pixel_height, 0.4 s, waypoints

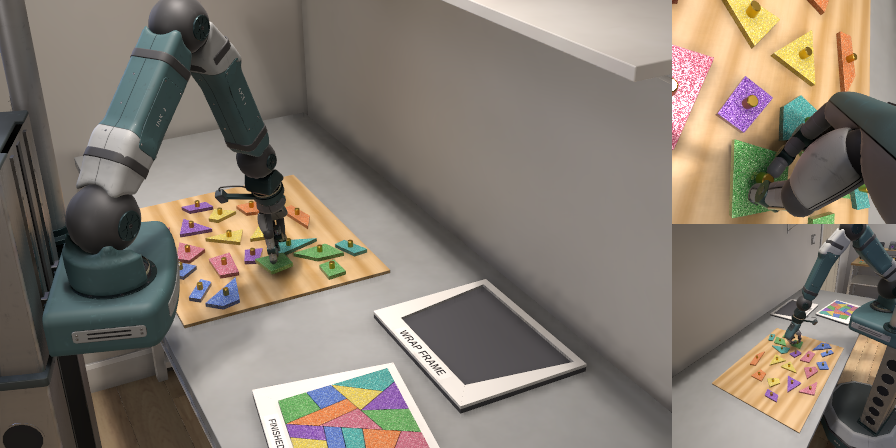R -160 948 1689, 12 93 -35, 12 34 93, 5, tips 20 21 125, 19 43 117, 5 40 64. Base. Camera 985, -2 46 89, 100 4 0

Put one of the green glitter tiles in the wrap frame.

R300247074481465496495t500505499i500496498m500500500 B500500500
